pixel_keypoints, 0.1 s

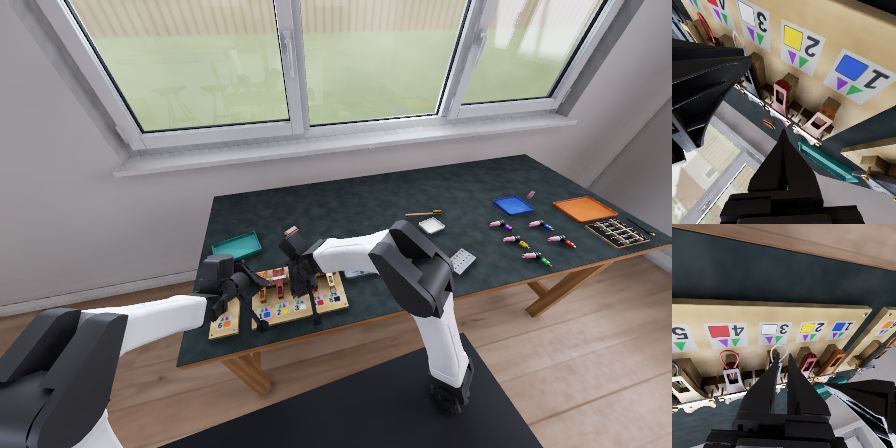R -124 225 721, -38 46 80, -90 0 -43, 12. L -217 185 725, 21 -10 97, -70 67 22, 0. Camera 710, 0 -72 -69

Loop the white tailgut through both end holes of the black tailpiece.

R471595493463606492456608498 L408609500429589500433583500
